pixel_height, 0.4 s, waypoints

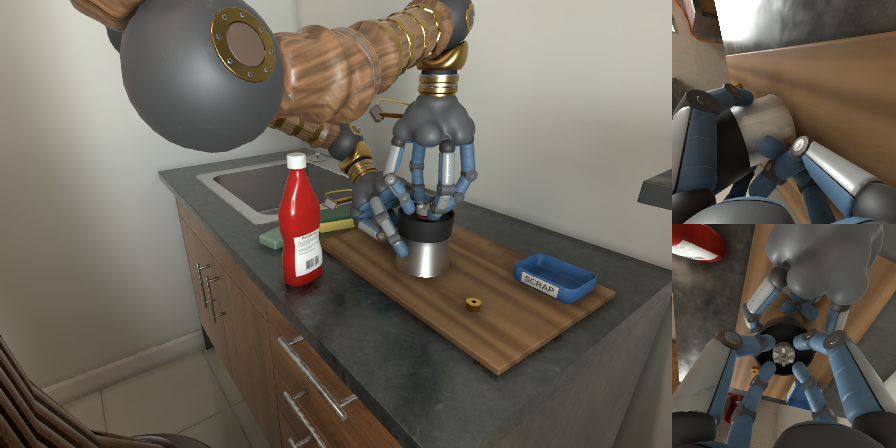R 154 234 620, -1 100 0, 99 1 13, 44, tips 0 -31 179, 32 0 179, 0 32 179, -31 0 179. L 135 345 649, 42 62 -66, -83 55 -1, 14, tips 0 -37 112, 71 2 179, -2 -70 179, 22 0 131. Base. Camera 365, -1 40 92, 100 2 0

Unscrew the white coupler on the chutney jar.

R426203131500590499500t500500500i499499500m500499500r500500500 L408252019500500501487t500503510i480489497m510519497r505501487 B500500500
